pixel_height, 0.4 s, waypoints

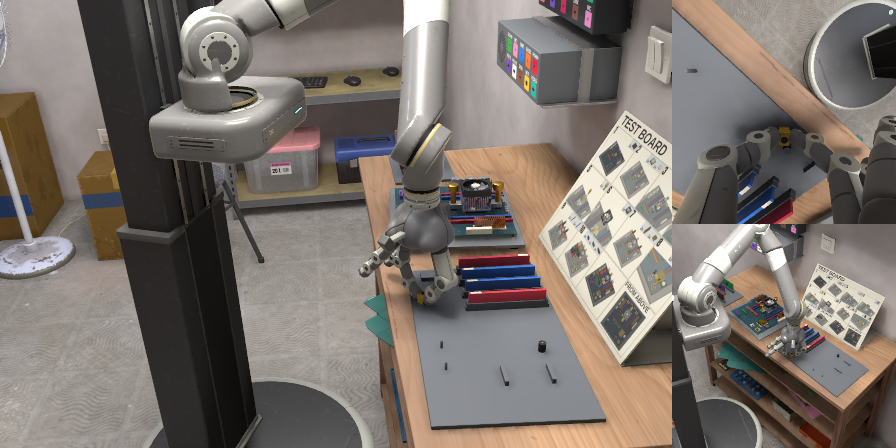R 110 685 1056, 0 100 0, -66 0 75, 8, tips 0 -16 175, 30 119 162, 0 15 177, -30 116 165. Base. Camera 717, -3 46 89, 100 7 0

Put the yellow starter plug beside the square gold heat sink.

R420271059500499500492t500520490i500490507m500467482r500494504 B500500500
